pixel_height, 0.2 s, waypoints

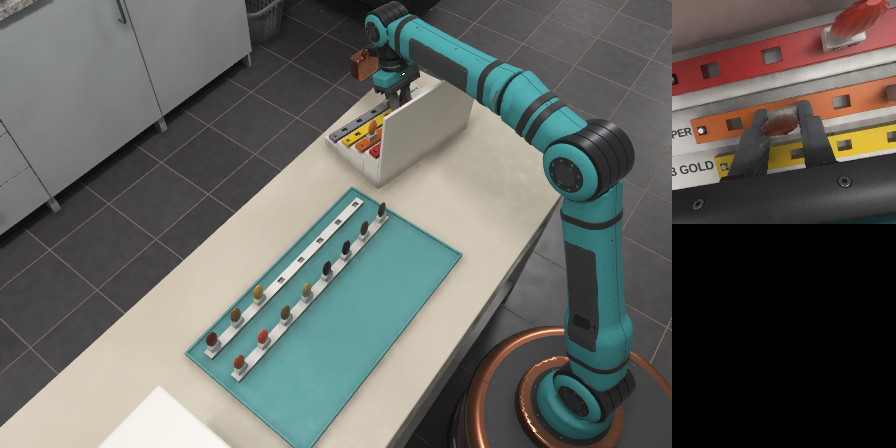R 171 988 1055, 22 94 -26, -76 0 -65, 25. Base. Camera 1096, 0 81 58, 100 0 0

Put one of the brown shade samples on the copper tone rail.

R401112102500500500492 B500500500
